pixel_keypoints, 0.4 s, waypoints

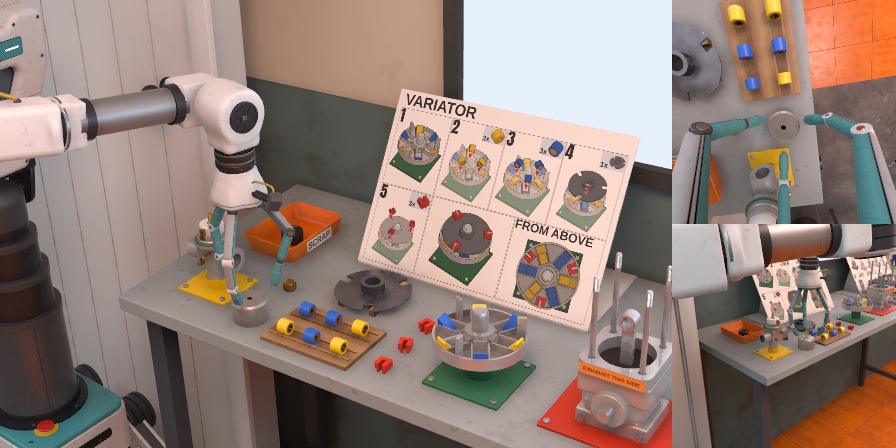R -137 93 1741, 5 88 47, -96 16 -21, 69, tips 0 -41 199, 36 21 200, -35 20 199. Camera 952, -5 -88 -47

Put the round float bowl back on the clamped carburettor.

R407516510439608509387623510t500501500i499499500m500500500
